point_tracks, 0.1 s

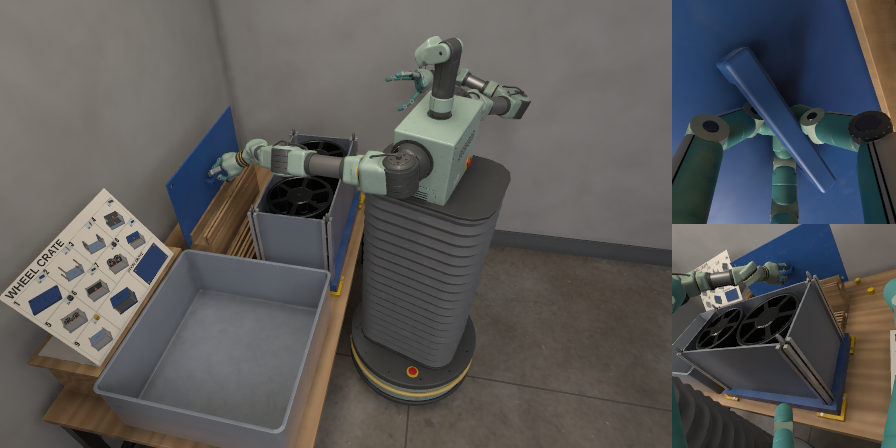R 237 -538 1703, -95 29 -8, 0 28 96, 142, tips 0 -82 146, 71 41 146, -71 41 146. L -475 -193 1667, -82 28 49, 53 69 49, 0, tips 0 11 143, 5 -2 140, -5 -2 140. Base. Camera 1892, -3 -73 -68
0: (423.4, 78.8, 1.713)
1: (397.8, 74.2, 1.625)
2: (392.4, 98.3, 1.780)
3: (0.000, -0.082, 0.146)
4: (0.071, 0.041, 0.146)
5: (-0.071, 0.041, 0.146)
10: (234.2, 162.1, 1.608)
11: (214.0, 175.0, 1.672)
12: (210.5, 171.2, 1.662)
13: (0.000, 0.011, 0.143)
14: (0.005, -0.002, 0.140)
15: (-0.005, -0.002, 0.140)
base: (0.000, 0.000, 0.000)

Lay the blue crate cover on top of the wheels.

0: (423.3, 78.8, 1.713)
1: (397.6, 74.3, 1.625)
2: (392.3, 98.3, 1.781)
3: (0.000, -0.083, 0.147)
4: (0.071, 0.041, 0.147)
10: (233.3, 155.9, 1.590)
11: (214.5, 170.9, 1.659)
12: (207.5, 163.1, 1.639)
13: (0.000, -0.011, 0.128)
14: (-0.019, 0.010, 0.120)
15: (0.019, 0.011, 0.120)
